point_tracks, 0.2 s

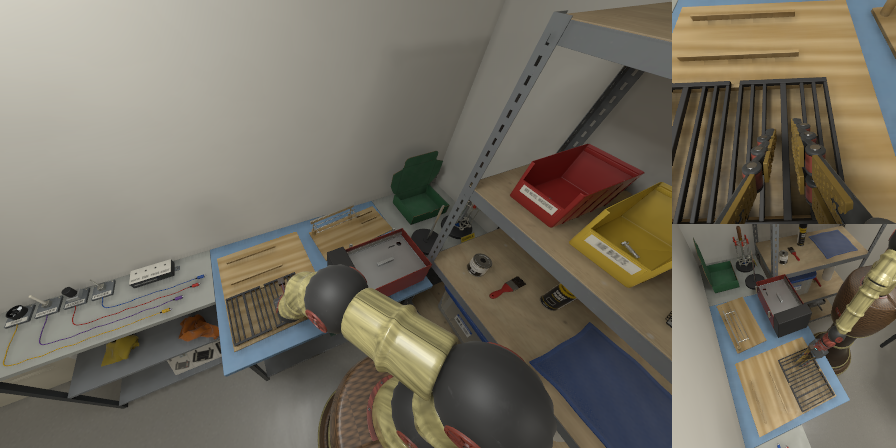R -211 302 1043, -25 13 96, 90 -32 28, 20. Base. Camera 1049, 0 -65 -76
0: (286.2, 299.8, 0.928)
1: (280.0, 297.1, 1.038)
2: (289.1, 293.2, 1.049)
base: (0.000, 0.000, 0.000)

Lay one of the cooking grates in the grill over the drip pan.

0: (286.9, 300.9, 0.945)
1: (282.8, 297.1, 1.057)
2: (287.3, 295.2, 1.062)
